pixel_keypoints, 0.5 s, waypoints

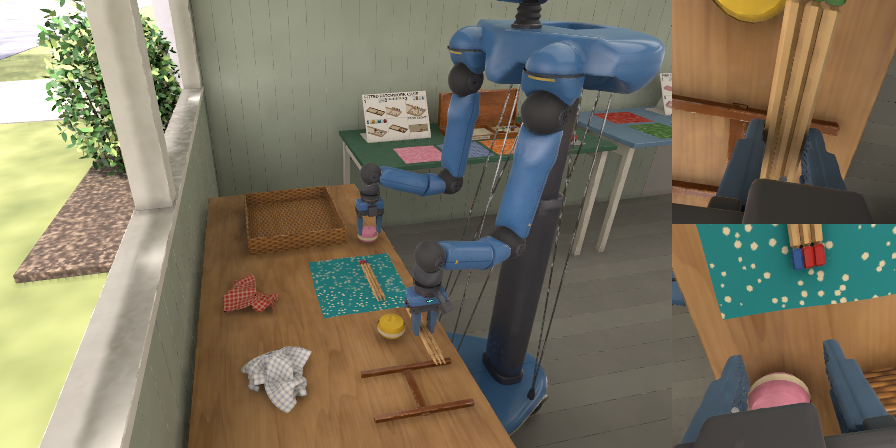R 122 22 1690, 1 88 48, -98 12 -18, 60. L 229 273 1210, 2 88 47, 98 -10 16, 31. Base. Camera 929, -2 -88 -48

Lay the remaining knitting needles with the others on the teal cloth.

L557535636562585629548587631 B500500500
